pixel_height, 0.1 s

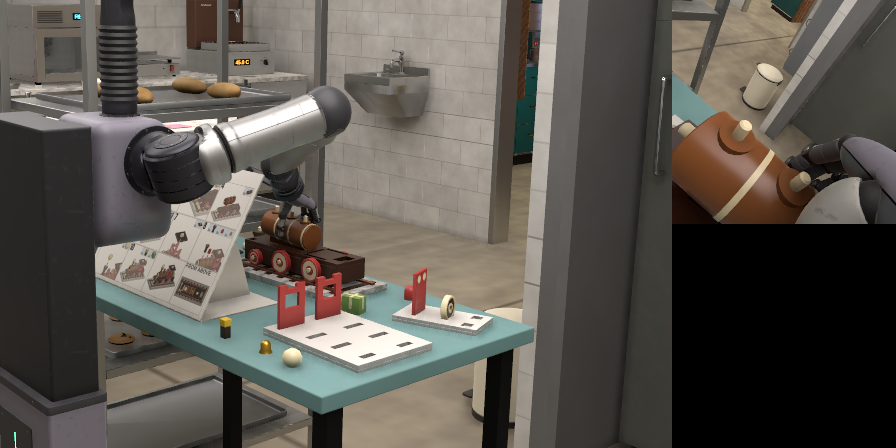R -83 510 2163, -19 96 22, 70 -2 71, 49, tips 13 10 105, 18 71 106, 4 72 105, -11 72 102. Base. Camera 615, 1 22 97, 100 -2 0

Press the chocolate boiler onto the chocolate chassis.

R291231101499500500499t500498500i500501500m500501500r500501500 B500500500
